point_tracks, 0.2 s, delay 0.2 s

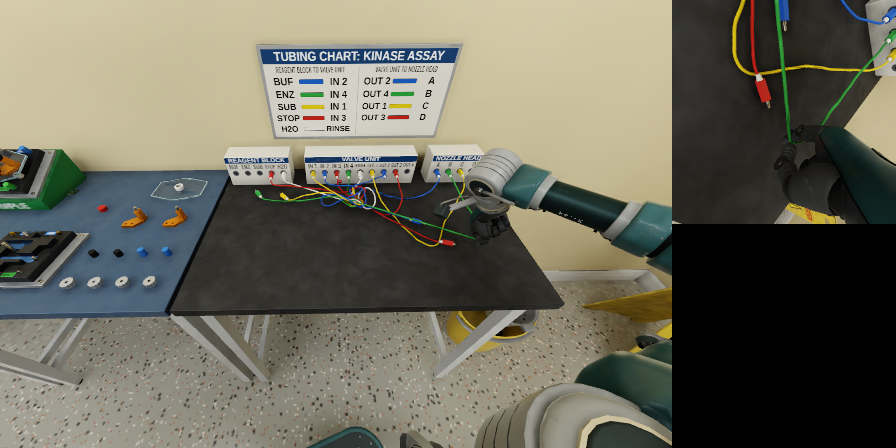R 378 58 584, 49 86 17, 12 -26 96, 0, tips 33 78 94, 29 110 121, 5 40 64, -10 37 59, -22 37 54. Base. Head -20 46. Camera 536, 0 -69 -72
0: (475.1, 203.2, 0.564)
1: (497.3, 249.0, 0.574)
2: (493.1, 246.0, 0.593)
3: (0.033, 0.078, 0.094)
4: (0.029, 0.110, 0.121)
5: (0.005, 0.040, 0.064)
6: (-0.010, 0.037, 0.059)
7: (-0.022, 0.037, 0.054)
base: (0.000, 0.000, 0.000)
head: (-0.351, 0.803)

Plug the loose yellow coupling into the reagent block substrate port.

0: (475.8, 203.8, 0.564)
1: (494.0, 250.2, 0.580)
2: (490.2, 246.8, 0.599)
3: (0.033, 0.079, 0.095)
4: (0.025, 0.104, 0.123)
6: (-0.010, 0.038, 0.059)
